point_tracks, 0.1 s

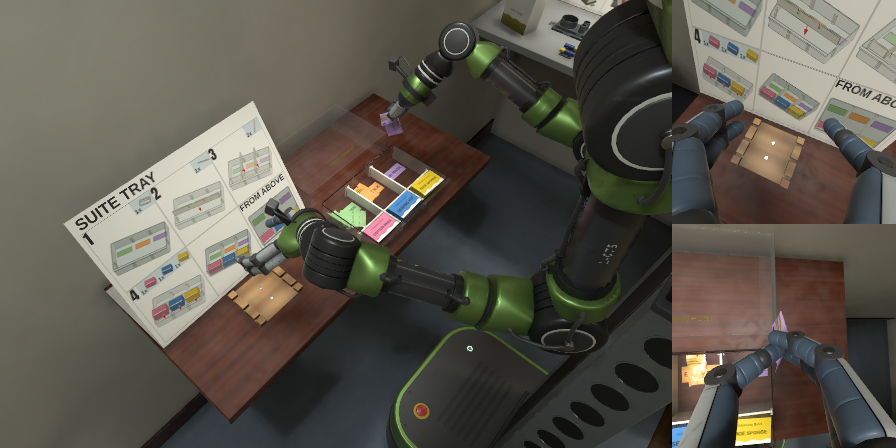R 145 -271 1170, -27 21 94, 62 -71 34, 0, tips 0 -6 142, 12 -7 143, -12 6 148. L -142 34 908, -72 16 67, 37 -73 58, 82, tips 0 50 145, 12 -49 146, -12 -49 147. Base. Camera 895, 2 -62 -79
0: (416.6, 86.0, 1.057)
1: (392.9, 112.4, 1.167)
2: (397.7, 107.1, 1.173)
3: (0.000, -0.006, 0.142)
4: (0.012, -0.007, 0.143)
5: (-0.012, 0.006, 0.148)
10: (302.5, 231.8, 0.827)
11: (271.1, 221.5, 0.937)
12: (245.6, 262.6, 0.878)
13: (0.000, 0.050, 0.145)
14: (0.012, -0.049, 0.146)
15: (-0.012, -0.049, 0.147)
base: (0.000, 0.000, 0.000)

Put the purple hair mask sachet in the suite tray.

0: (424.9, 121.6, 1.041)
1: (398.9, 137.6, 1.154)
2: (404.4, 132.0, 1.159)
3: (0.000, 0.015, 0.129)
4: (0.012, -0.021, 0.134)
5: (-0.012, -0.019, 0.134)
10: (302.5, 231.8, 0.827)
11: (271.0, 221.5, 0.937)
12: (245.6, 262.5, 0.879)
